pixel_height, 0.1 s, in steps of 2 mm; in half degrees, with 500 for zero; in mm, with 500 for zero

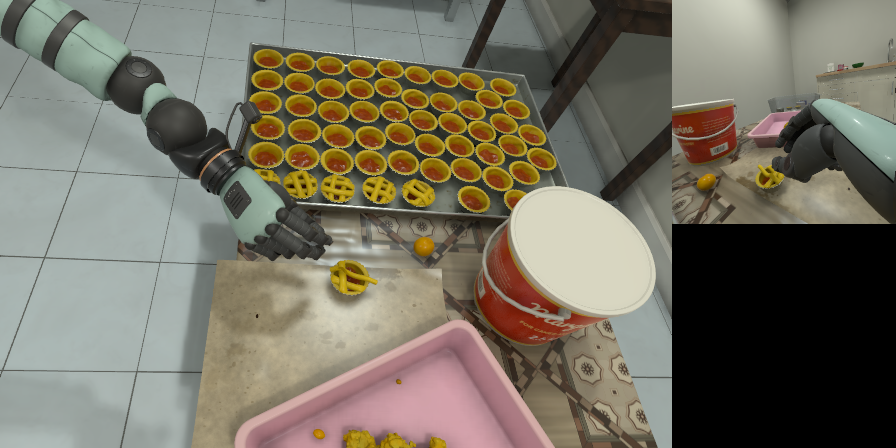R 46 519 324, 81 58 -10, 19 -42 -89, 14, tips 15 32 124, 22 61 125, 5 62 125, -11 40 66, -27 38 60. Camera 1169, 11 83 55, 99 -13 0

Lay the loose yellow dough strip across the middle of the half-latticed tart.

R294214340500500499501t500500500i500501500m500500500r500500499l500500500
